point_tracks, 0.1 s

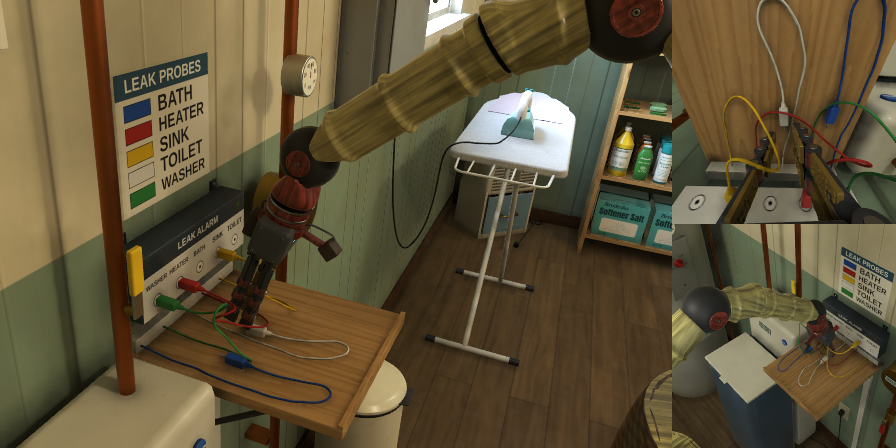R -140 129 968, -38 79 48, -26 40 -88, 26. Camera 589, 7 -90 -43
0: (270.6, 246.3, 0.911)
1: (250.6, 298.5, 0.988)
2: (239.1, 313.8, 0.947)

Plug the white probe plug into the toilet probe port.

0: (281.3, 258.5, 0.914)
1: (260.3, 309.3, 0.991)
2: (249.0, 324.9, 0.951)
